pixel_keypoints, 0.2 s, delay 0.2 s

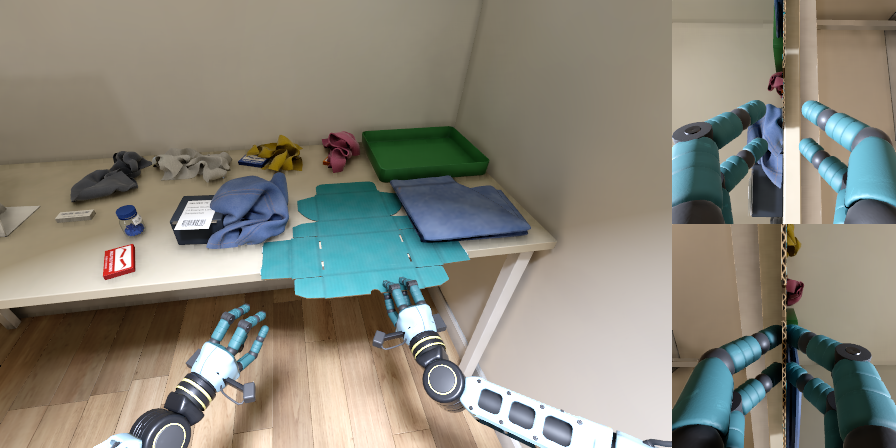R 126 133 708, -25 -59 76, -1 -79 -61, 0, tips 19 -6 130, 19 6 130, -19 6 130, -19 -6 130. L -159 188 639, 45 -55 70, 0 79 62, 28, tips 19 22 131, 19 -22 131, -19 -22 131, -19 22 131. Base. Head -9 38. Camera 1323, 0 -79 -62

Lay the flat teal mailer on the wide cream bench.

R585675479559606482560596481t500528480i500460463m500459464r500540463 L373725501419655503415630498t500501500i500500500m500500500r500500500 B500500500
